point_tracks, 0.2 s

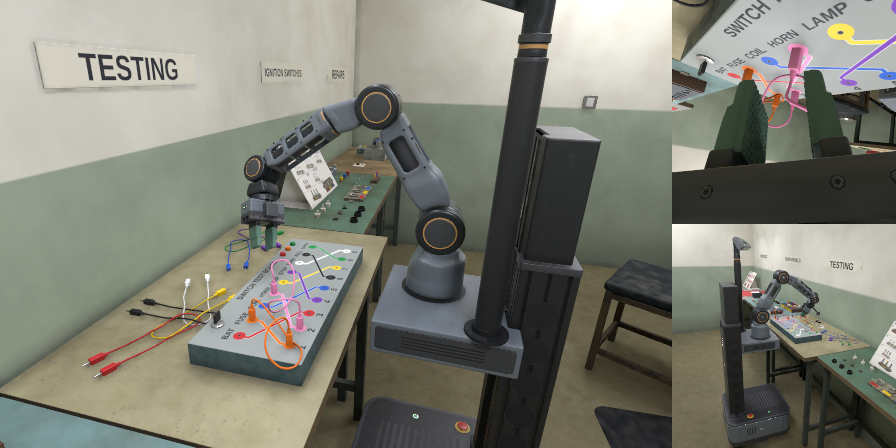R -178 48 1007, 6 97 -24, 79 10 61, 29. Base. Camera 532, 2 -94 -34
0: (261.8, 195.9, 1.036)
1: (253.4, 241.8, 0.992)
2: (271.2, 243.3, 1.022)
base: (0.000, 0.000, 0.000)

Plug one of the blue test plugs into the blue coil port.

0: (257.3, 199.3, 1.085)
1: (248.8, 242.1, 1.033)
2: (267.1, 243.6, 1.057)
